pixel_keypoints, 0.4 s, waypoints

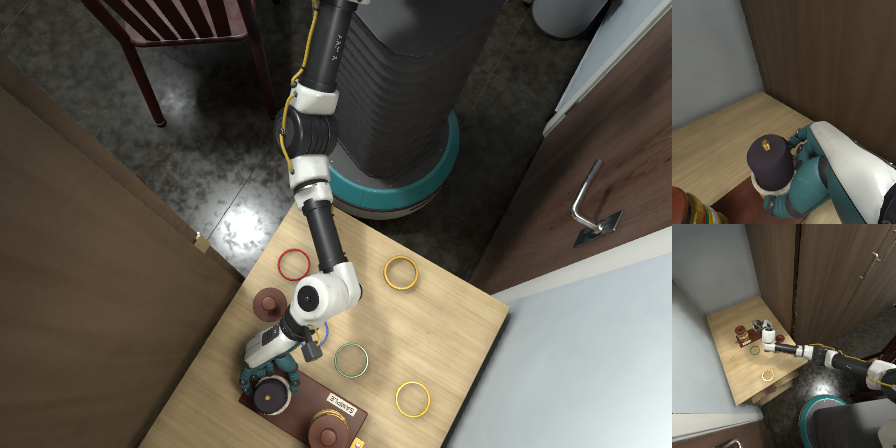R -121 304 967, 4 85 52, -100 7 -3, 44, tips 15 6 124, 15 87 125, 6 44 67, -10 41 59, -21 41 54. Base. Camera 1080, 1 -25 -97

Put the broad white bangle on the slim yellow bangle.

R427672499455741500414746499t500492500i500509500m500500505r500498503l500498503 B500500501
